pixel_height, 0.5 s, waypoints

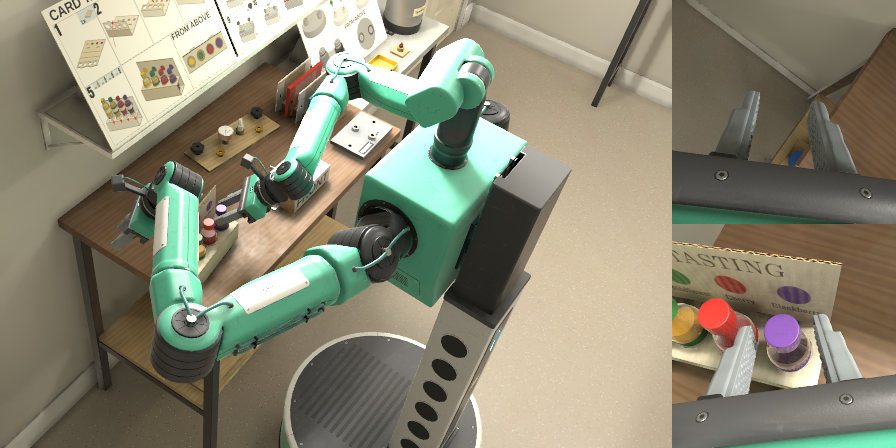R -94 1353 1270, -76 65 4, 5 -1 100, 46. L -282 1223 1058, -58 81 5, 8 0 100, 39. Base. Camera 1459, 10 73 68, 99 -13 0

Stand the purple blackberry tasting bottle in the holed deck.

R244192162500497489500 L120234236 B500500500
